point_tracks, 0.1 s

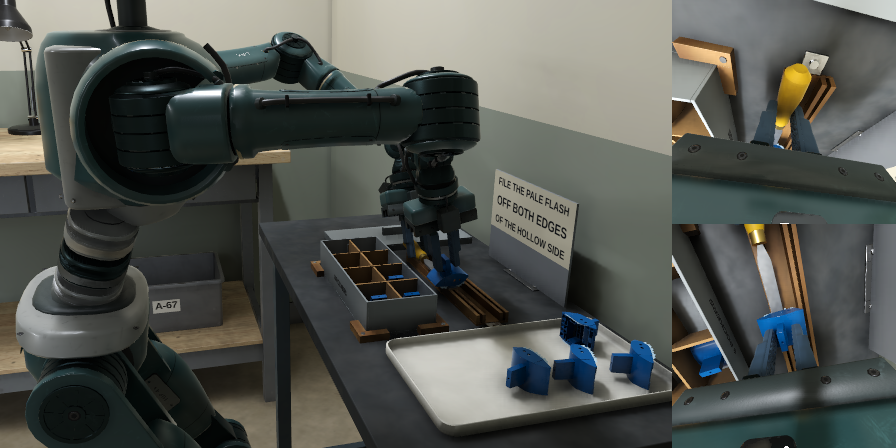R 190 63 1102, 18 88 43, 95 -28 17, 21. L 159 52 1235, 14 99 -5, 97 -12 23, 18. Base. Camera 451, 1 -95 -30
0: (437.3, 197.1, 1.050)
1: (434.3, 263.3, 1.099)
2: (456.1, 256.5, 1.106)
10: (408.3, 188.4, 1.241)
11: (426.7, 248.4, 1.239)
12: (408.1, 251.1, 1.230)
base: (0.000, 0.000, 0.000)

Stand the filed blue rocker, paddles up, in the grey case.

0: (436.6, 196.7, 1.056)
1: (439.7, 262.3, 1.101)
2: (451.0, 258.9, 1.104)
10: (408.4, 190.8, 1.242)
11: (422.2, 251.5, 1.239)
12: (412.5, 252.9, 1.234)
